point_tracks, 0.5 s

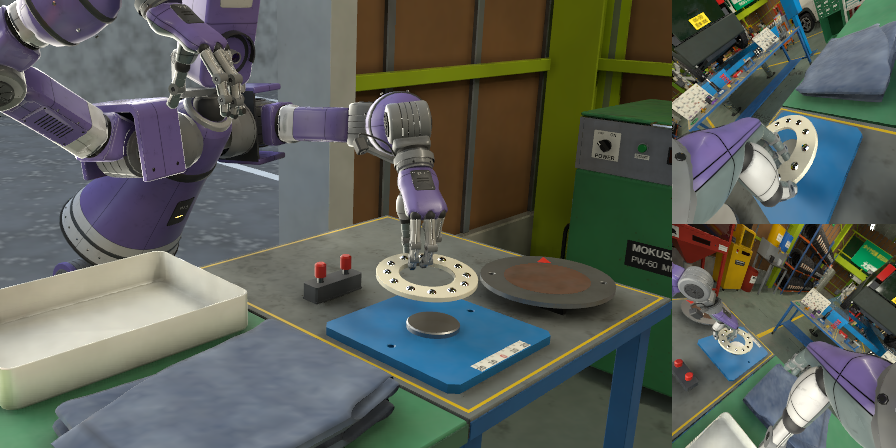R -184 -168 1047, -1 96 30, 85 16 -49, 96, tips 15 -12 123, 21 106 124, 4 106 125, -13 107 122. L 123 50 1199, -3 95 32, -24 -32 92, 27, tips 15 -26 124, 24 -69 126, 4 -66 126, -10 -43 56. Base. Camera 505, 1 -96 -30
0: (200.0, 13.8, 1.012)
1: (172.6, 99.4, 1.076)
2: (236.2, 106.4, 1.019)
3: (0.015, -0.012, 0.123)
4: (0.021, 0.106, 0.124)
5: (0.004, 0.106, 0.125)
6: (-0.013, 0.107, 0.122)
10: (416.7, 182.2, 1.161)
11: (407.2, 249.4, 1.220)
12: (416.9, 259.7, 1.178)
13: (0.015, -0.026, 0.124)
14: (0.024, -0.069, 0.126)
15: (0.004, -0.066, 0.126)
16: (-0.010, -0.043, 0.056)
base: (0.000, 0.000, 0.000)

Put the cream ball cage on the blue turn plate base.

0: (199.7, 13.5, 1.012)
1: (172.3, 99.1, 1.076)
2: (235.9, 106.1, 1.019)
10: (421.4, 210.3, 1.155)
11: (412.7, 278.6, 1.207)
12: (421.2, 286.1, 1.178)
13: (0.019, -0.065, 0.107)
14: (0.021, -0.047, 0.118)
15: (0.005, -0.043, 0.115)
